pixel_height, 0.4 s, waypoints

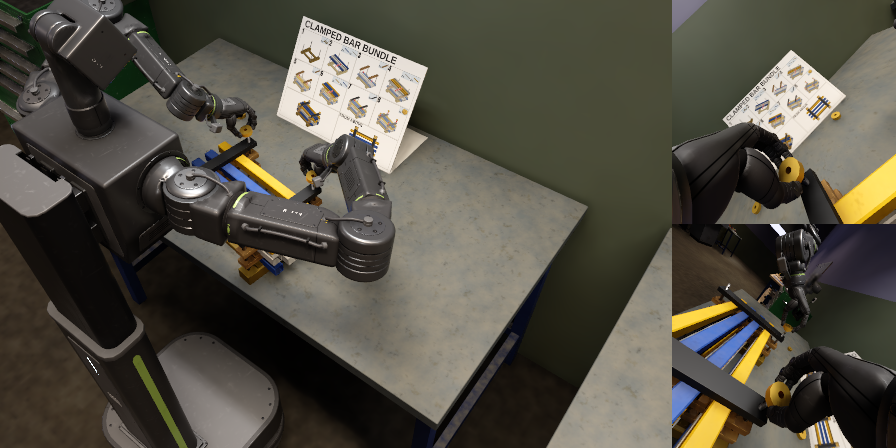R -77 1000 1028, -12 98 16, -59 -20 78, 24, tips 12 22 104, 21 58 105, 6 58 105, -8 36 47, -18 35 42. L -253 1000 1199, 14 98 14, -71 20 -68, 23, tips 14 -21 104, 20 -58 105, 5 -56 105, -9 -36 47, -18 -35 42. Base. Camera 1190, -2 75 66, 100 2 0

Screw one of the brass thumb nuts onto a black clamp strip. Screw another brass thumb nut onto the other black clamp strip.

R313178181502500500485t502517495i499491497m500492497r500499500l500500500 L244131182502501498485t501483495i499510498m500506497r500500500l500500500 B500500500
